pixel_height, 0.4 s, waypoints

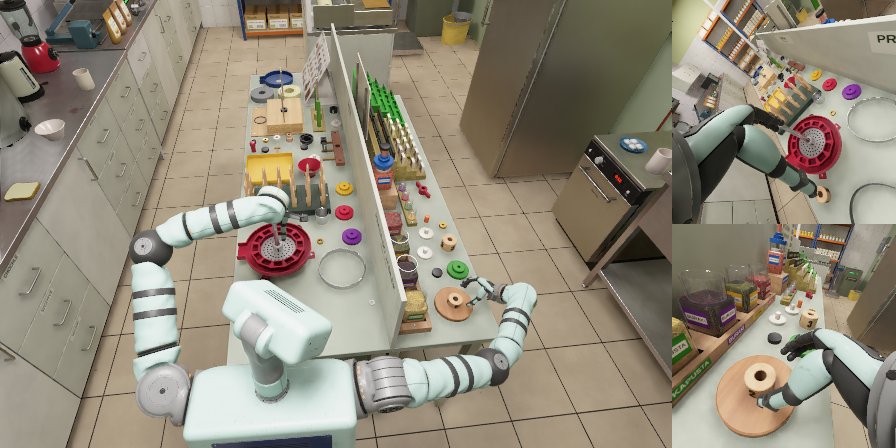R 450 1141 715, -57 82 0, 0 0 100, 62, tips 13 2 104, 18 77 105, 3 76 105. L -148 826 750, 0 100 0, 7 0 -100, 81, tips 13 10 103, 18 -89 104, 3 -90 105. Base. Camera 1221, 0 74 67, 100 0 0

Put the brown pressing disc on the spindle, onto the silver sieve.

R458297052500499500490t500505500i500495500m500495500 L283224395 B500500500
